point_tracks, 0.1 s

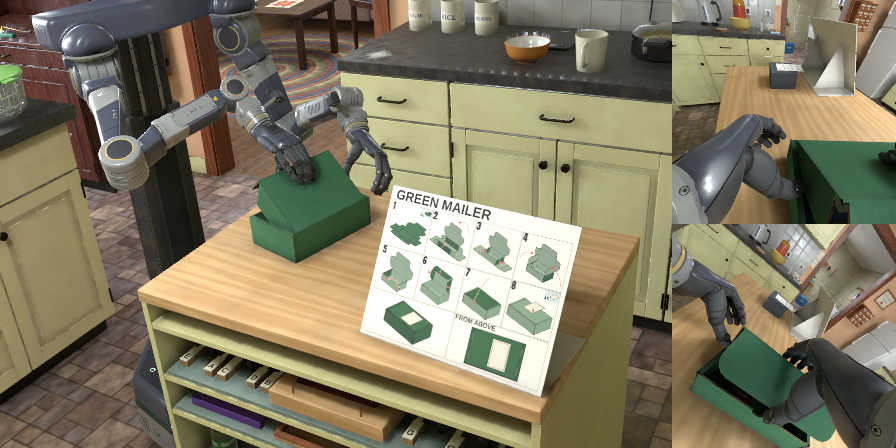R -92 -109 1860, 25 92 31, 70 5 -71, 83, tips 15 -1 125, 22 98 126, 3 97 125, -12 93 121, -28 94 108. L 56 -91 1902, -28 95 -13, -85 -19 49, 69, tips 17 -5 125, 21 -89 125, 4 -89 125, -13 -89 122, -28 -90 109. Base. Camera 885, -9 -88 -46
0: (280.3, 125.4, 1.823)
1: (280.1, 175.2, 1.897)
2: (310.0, 175.4, 1.823)
3: (0.015, -0.001, 0.125)
4: (0.022, 0.098, 0.126)
5: (0.003, 0.097, 0.125)
6: (-0.012, 0.093, 0.121)
7: (-0.028, 0.094, 0.108)
10: (373.0, 136.0, 1.918)
11: (342.5, 180.9, 1.924)
12: (375.4, 187.1, 1.880)
13: (0.017, -0.005, 0.125)
14: (0.021, -0.089, 0.125)
15: (0.004, -0.089, 0.125)
16: (-0.013, -0.089, 0.122)
17: (-0.028, -0.090, 0.109)
base: (0.000, 0.000, 0.000)

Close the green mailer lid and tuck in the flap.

0: (282.1, 119.2, 1.811)
1: (278.1, 166.3, 1.891)
2: (305.1, 171.7, 1.831)
3: (0.015, 0.003, 0.126)
4: (0.022, 0.092, 0.127)
5: (0.003, 0.093, 0.125)
6: (-0.012, 0.092, 0.121)
7: (-0.027, 0.094, 0.108)
10: (372.8, 140.2, 1.924)
11: (343.7, 185.5, 1.931)
12: (375.3, 191.2, 1.888)
13: (-0.004, -0.008, 0.122)
17: (-0.028, -0.091, 0.109)
